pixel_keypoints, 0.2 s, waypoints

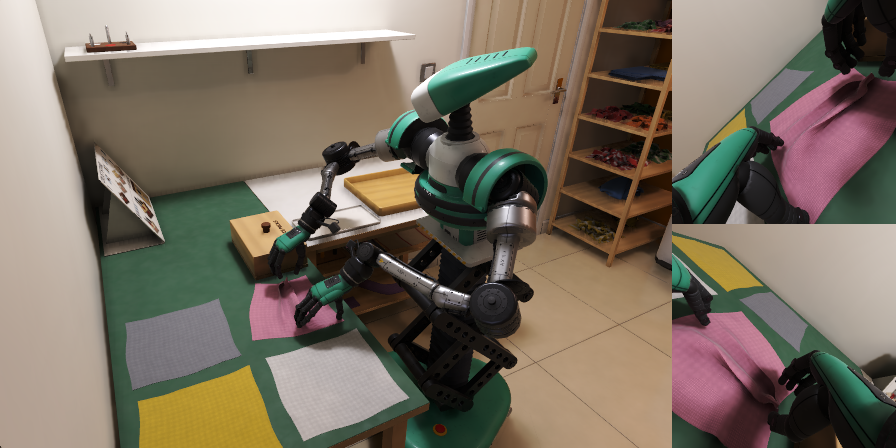R -140 140 1367, -11 91 40, -85 12 -52, 39, tips 15 20 124, 21 74 126, 4 74 126, -12 71 122, -28 75 110. L -42 245 1233, -14 90 42, 96 1 29, 96, tips 16 6 124, 21 -104 125, 4 -107 126, -12 -107 122, -28 -103 103. Base. Camera 815, 0 -88 -47

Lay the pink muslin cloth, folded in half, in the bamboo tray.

R448516494452569492439574499t500512500i500489500m500489500r500494500l500493499 L489580500504636500462639500t502502500i500498499r500500500l500499500 B500500500
